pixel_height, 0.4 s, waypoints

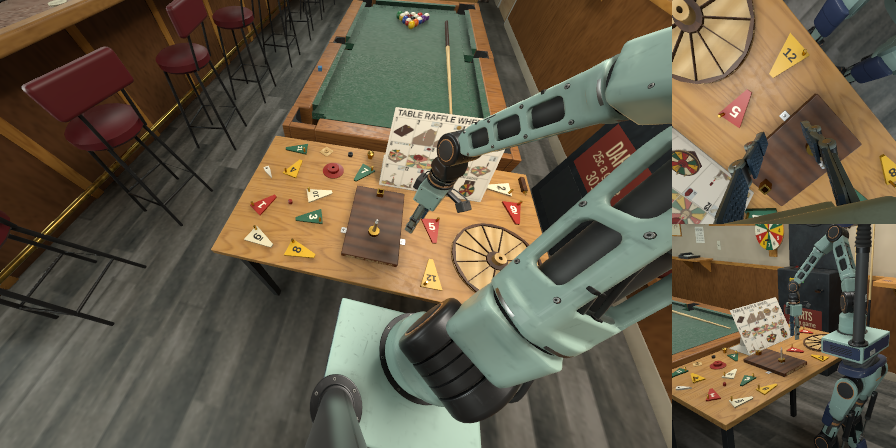R 251 591 371, -1 100 0, -66 -1 -75, 60. Base. Camera 750, 0 86 52, 100 0 0

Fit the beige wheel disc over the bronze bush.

R467234138500500500500 B500500500
